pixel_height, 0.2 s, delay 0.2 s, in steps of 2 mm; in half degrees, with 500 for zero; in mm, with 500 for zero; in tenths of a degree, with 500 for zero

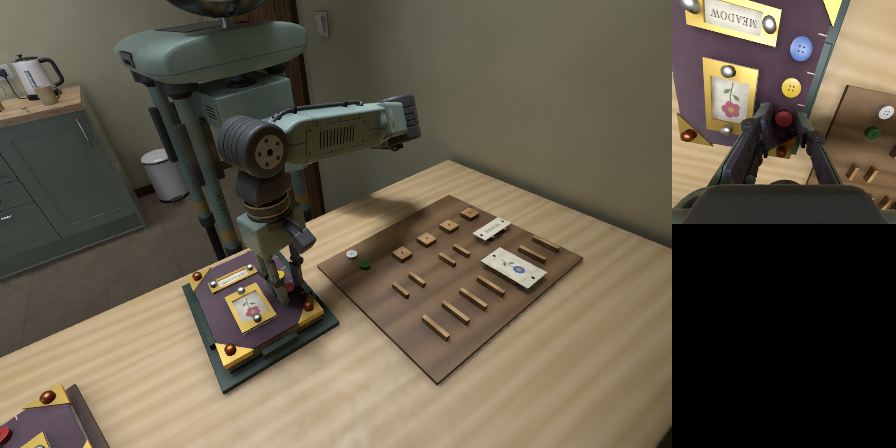R -122 406 408, 0 100 0, 70 0 71, 30. Base. Camera 1324, -6 58 81, 100 10 0

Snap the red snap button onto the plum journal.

R286279461 B500500500
